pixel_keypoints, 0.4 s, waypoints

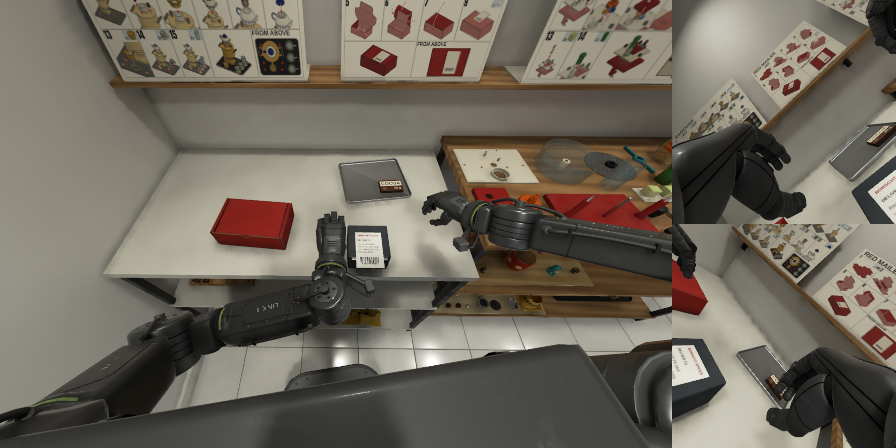R 238 -20 599, -13 33 94, -39 -89 26, 17, tips 12 25 104, 18 54 105, 3 54 105, -11 55 103, -23 57 92. L 5 17 586, 1 -14 99, -1 99 14, 35, tips 13 -15 104, 18 -63 105, 3 -63 105, -10 -64 103, -23 -65 92. Base. Head -8 54. Camera 1442, 0 -59 -81

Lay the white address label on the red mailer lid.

R621456499596496499589477499t500499499i500500500m500500500r500500500l500499500 L501524499501527500501490498t500500500i500499500m500500500r500499500l500500500 B419444498 E501500
